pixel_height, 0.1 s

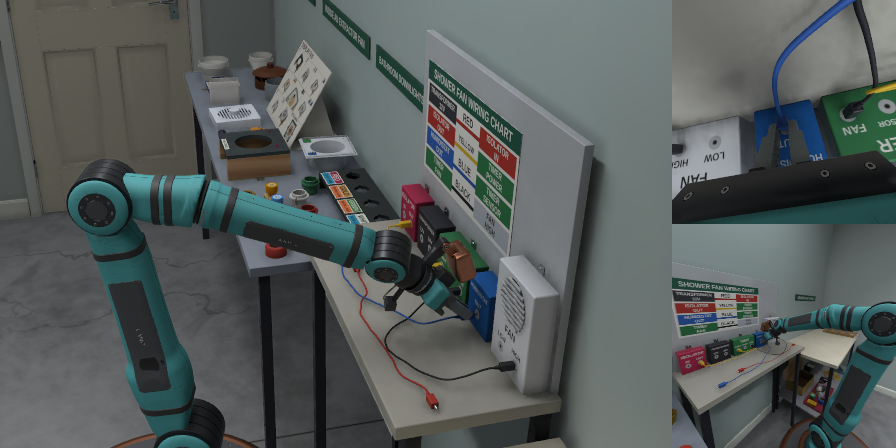R 264 966 1501, 72 67 18, -25 0 97, 14. Camera 1019, 0 46 89, 100 0 0

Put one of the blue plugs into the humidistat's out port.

R469309053500500499486
